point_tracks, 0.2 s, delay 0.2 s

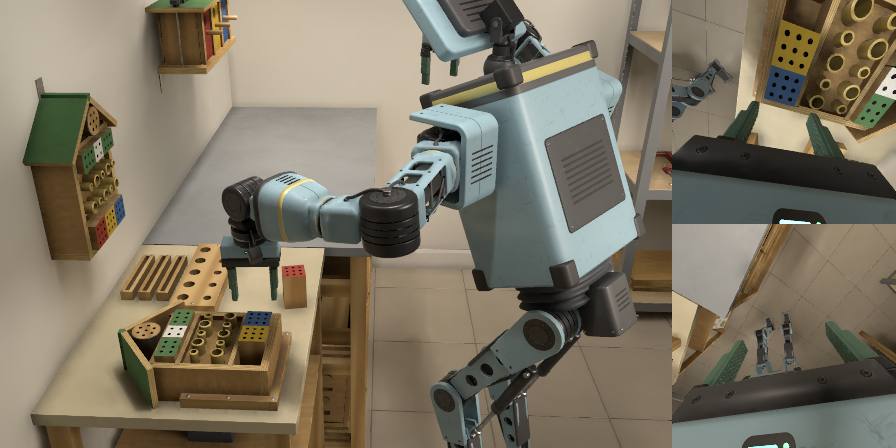R 280 -400 1880, 1 89 45, 72 -32 62, 110. L -163 139 1397, 2 90 44, -100 2 1, 67. Base. Camera 1665, -1 -89 -45
0: (441.6, 29.3, 1.826)
1: (423.5, 79.2, 1.840)
2: (453.9, 70.2, 1.920)
10: (249.2, 239.3, 1.344)
11: (231.9, 292.7, 1.397)
12: (275.2, 292.1, 1.396)
base: (0.000, 0.000, 0.000)

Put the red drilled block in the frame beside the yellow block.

0: (441.6, 29.4, 1.826)
1: (423.5, 79.3, 1.840)
2: (453.9, 70.3, 1.920)
10: (267.1, 216.2, 1.432)
11: (249.9, 268.0, 1.482)
12: (290.9, 265.9, 1.488)
